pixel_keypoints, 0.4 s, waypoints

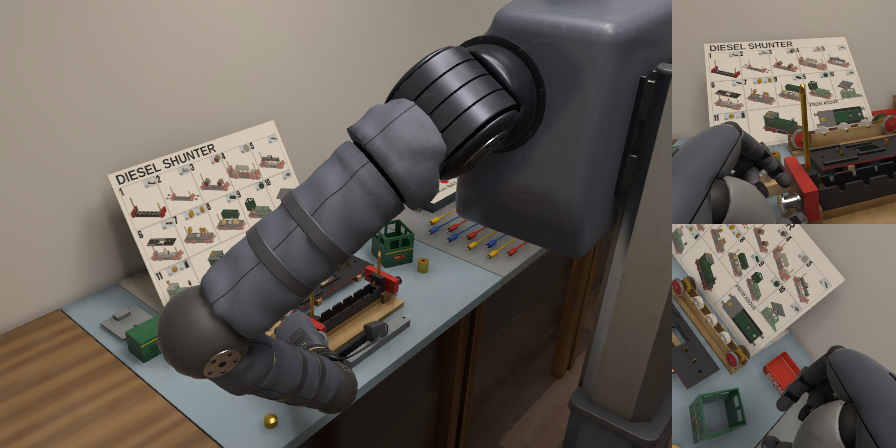R 182 -151 1352, 0 88 48, -93 -18 32, 13, tips 15 27 124, 15 67 126, 7 44 74, -10 40 66, -21 39 59. L -44 193 1142, 11 23 97, 67 70 -24, 14, tips 15 -26 124, 15 -66 126, 7 -44 70, -10 -42 62, -22 -40 57. Base. Camera 774, 0 -88 -48

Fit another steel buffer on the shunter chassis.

R591305500593391501581388499t500500500i500500500m500500500l500500500 L463636488479655490469636489t500499500i500500500m499500503r500500502l500500502 B500500500
